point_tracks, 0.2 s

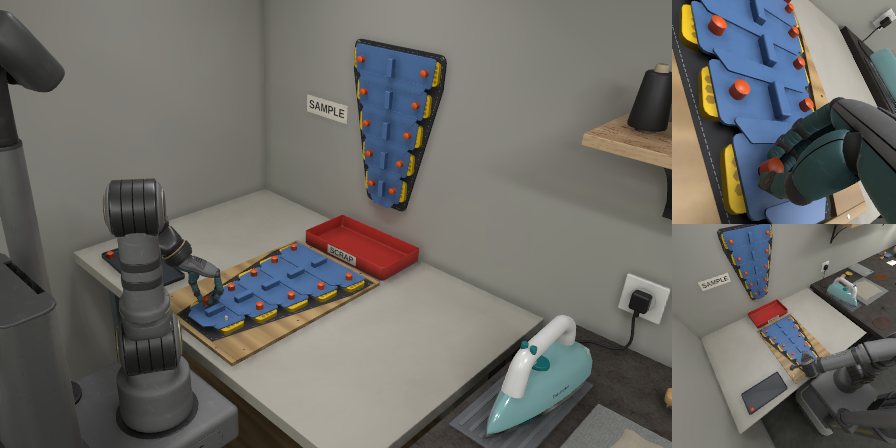R -288 164 1377, -4 90 44, 100 3 3, 10, tips 13 26 104, 18 50 105, 3 49 106. Base. Camera 809, 4 -90 -44
0: (202.8, 249.4, 1.324)
1: (198.9, 296.5, 1.376)
2: (212.6, 296.9, 1.377)
3: (0.013, 0.026, 0.104)
4: (0.018, 0.050, 0.105)
5: (0.003, 0.049, 0.106)
base: (0.000, 0.000, 0.000)

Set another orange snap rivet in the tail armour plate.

0: (203.0, 250.4, 1.325)
1: (201.5, 297.5, 1.377)
2: (210.5, 297.7, 1.378)
3: (0.014, 0.034, 0.102)
4: (0.018, 0.044, 0.104)
5: (0.003, 0.046, 0.105)
